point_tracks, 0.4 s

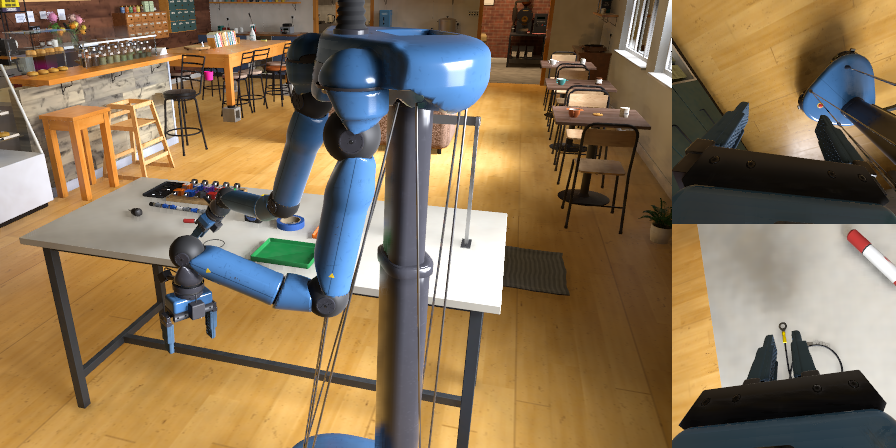R -509 39 2081, -59 58 57, 45 -35 82, 23. L -338 267 1314, -6 92 39, 76 -21 62, 94. Base. Camera 1731, 0 -92 -38
0: (212.1, 214.5, 2.013)
1: (193.0, 235.7, 2.063)
2: (200.6, 231.4, 2.099)
10: (187.7, 292.7, 1.268)
11: (211.5, 329.7, 1.349)
12: (166.5, 346.0, 1.279)
base: (0.000, 0.000, 0.000)

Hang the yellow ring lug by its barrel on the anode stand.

0: (208.6, 220.9, 2.029)
1: (189.6, 241.5, 2.080)
2: (197.3, 237.2, 2.115)
10: (187.7, 292.8, 1.268)
11: (211.5, 329.8, 1.350)
12: (166.5, 346.1, 1.279)
